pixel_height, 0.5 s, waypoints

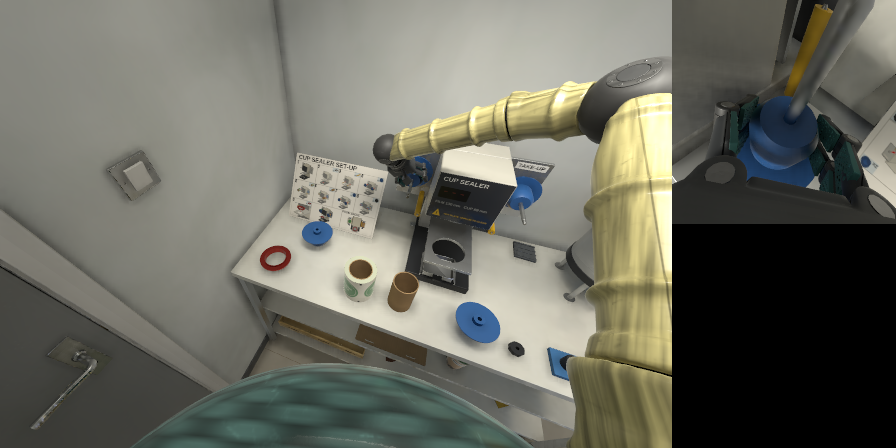R 289 543 774, 58 71 39, -81 50 31, 73. Base. Camera 843, 0 72 70, 100 0 0

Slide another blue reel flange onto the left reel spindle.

R412176300500499500515 B500500500
